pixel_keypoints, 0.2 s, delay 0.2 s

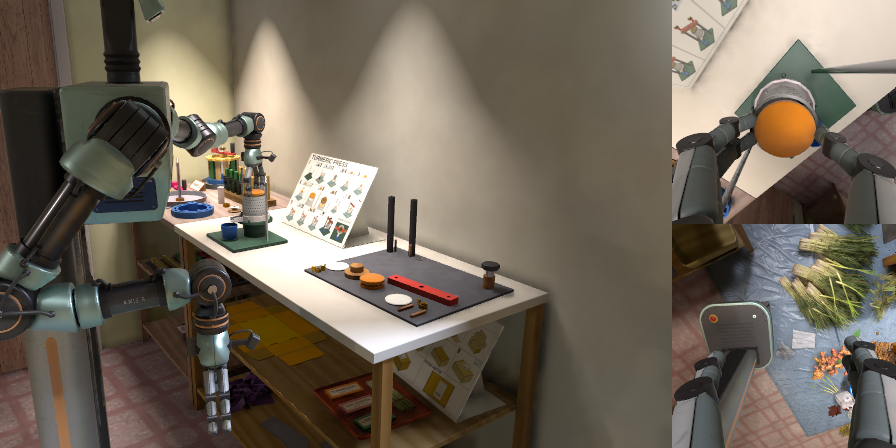R -218 330 1051, 1 98 21, 26 20 -94, 126, tips 0 -75 146, 12 74 147, -12 74 147. L -288 -120 2021, 0 96 27, -25 26 -93, 62, tips 0 42 145, 12 -37 146, -12 -37 146. Base. Camera 1426, 1 -96 -27

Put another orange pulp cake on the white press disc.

R377676500t500500500i500500500m500500500 L417397500412452498422444502t500504500i500496500m500496500 B500500500
